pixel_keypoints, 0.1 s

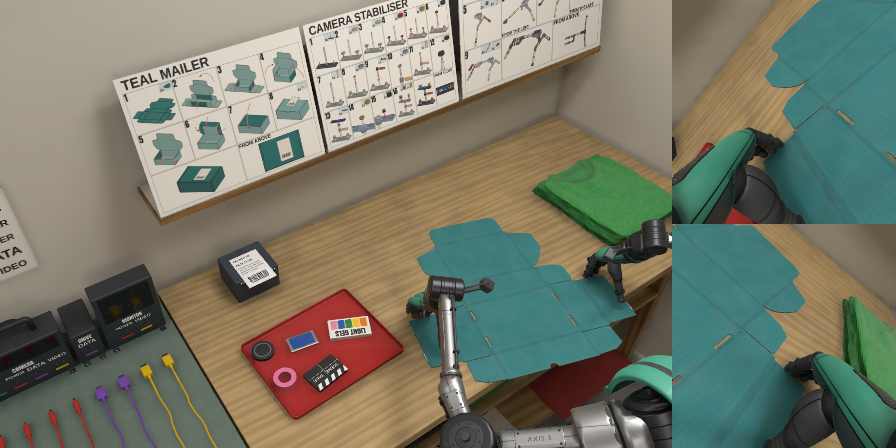R 674 155 1546, 9 86 50, -35 -44 83, 96, tips 15 -12 123, 21 106 124, 4 106 125, -13 107 122, -28 104 102. L 230 247 1454, 6 86 51, 21 49 -85, 96, tips 15 12 123, 21 -106 124, 4 -106 125, -13 -107 122, -28 -104 102. Base. Camera 2019, -2 -75 -66

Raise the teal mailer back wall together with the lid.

R771531500783609500749574500t500500500i500500500m501500501 L599598496606683495588638496t500500500i500500500m500501500 B500500500
